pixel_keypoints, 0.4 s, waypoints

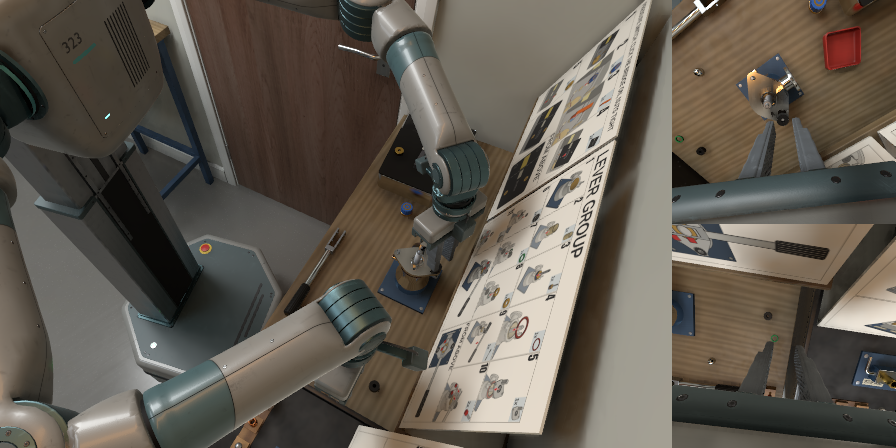R 24 254 719, 2 56 83, -48 73 -49, 33. L 207 69 867, 8 59 81, 81 -51 29, 28. Base. Camera 903, 0 -56 -83

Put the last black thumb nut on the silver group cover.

R534688632543705609530743612 L613430408605477430600508417 B500500500
